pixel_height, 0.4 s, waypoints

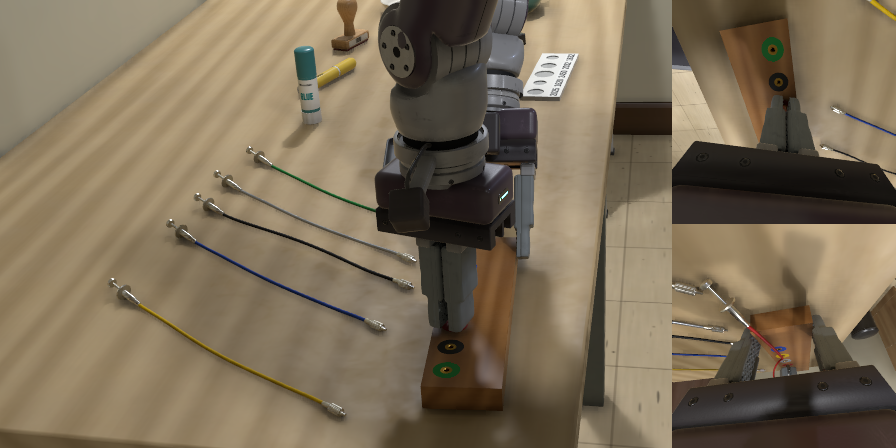R 87 468 883, -11 84 -53, 98 1 -19, 60. L 46 451 749, 0 100 1, -86 -1 51, 6. Camera 489, -5 44 90, 99 10 0

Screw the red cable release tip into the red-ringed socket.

R482244022500501500486 L448307038500558501494
